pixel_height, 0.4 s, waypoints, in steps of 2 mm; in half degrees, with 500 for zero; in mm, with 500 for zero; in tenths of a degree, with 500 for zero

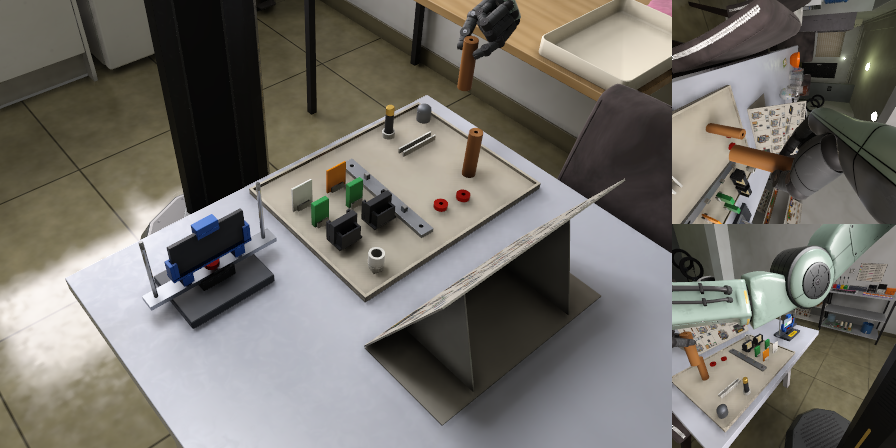R 280 751 1247, -62 59 -52, 63 -2 -77, 10, tips 20 37 148, 21 78 150, 8 54 76, -14 52 67. Base. Camera 1778, 0 71 70, 100 -1 0

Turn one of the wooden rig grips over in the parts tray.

R464085465500500500490t502519494i503481494m500500500r500500500 B500500500
